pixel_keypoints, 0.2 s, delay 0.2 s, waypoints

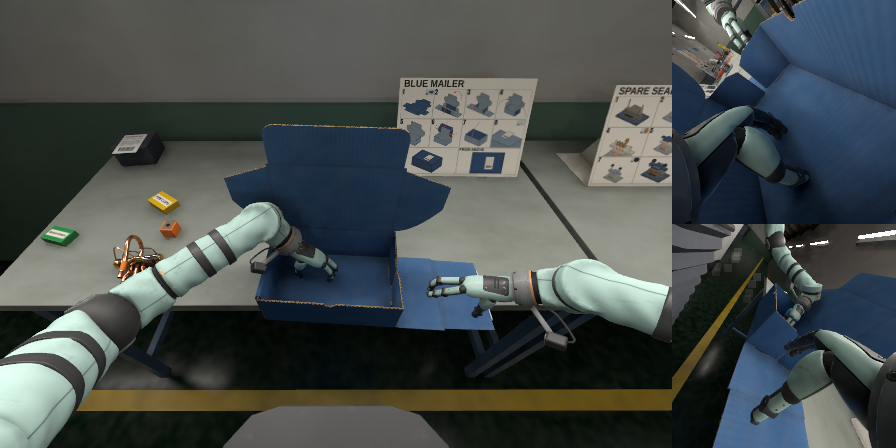R 237 159 552, -27 55 79, -89 -45 0, 81, tips 13 -11 103, 18 90 104, 3 90 105. L -51 127 664, 1 66 75, -100 -6 6, 57, tips 13 -4 104, 17 -74 105, 3 -74 105. Base. Head 0 45. Camera 1444, 0 -67 -75

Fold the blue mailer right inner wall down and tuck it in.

R697608480662652489621611486t500501500i500500500m500500500 L475536514464578511492581512t500497500i500500500m499495502 B500500500
